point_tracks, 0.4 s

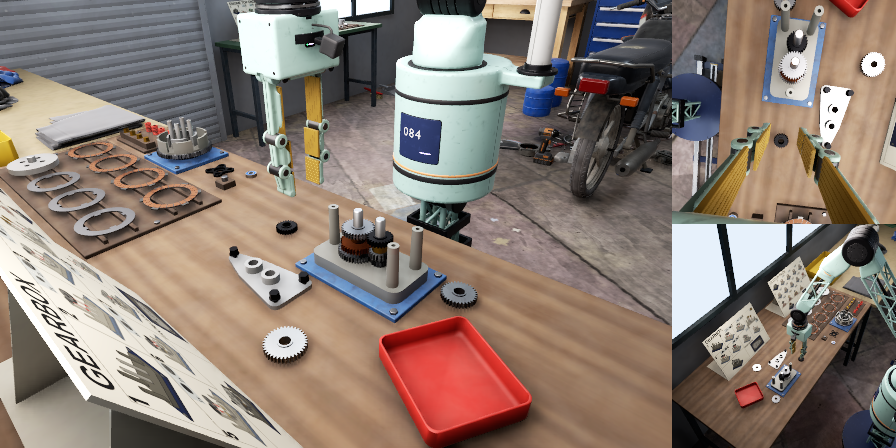R -58 -81 734, 3 86 50, -69 38 -61, 50. Base. Camera 1245, -3 -86 -50
0: (293.9, 98.7, 0.674)
1: (314.9, 166.3, 0.756)
2: (283.0, 179.8, 0.713)
base: (0.000, 0.000, 0.000)

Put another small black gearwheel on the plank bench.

0: (336.8, 89.3, 0.604)
1: (355.3, 164.7, 0.686)
2: (322.7, 179.8, 0.643)
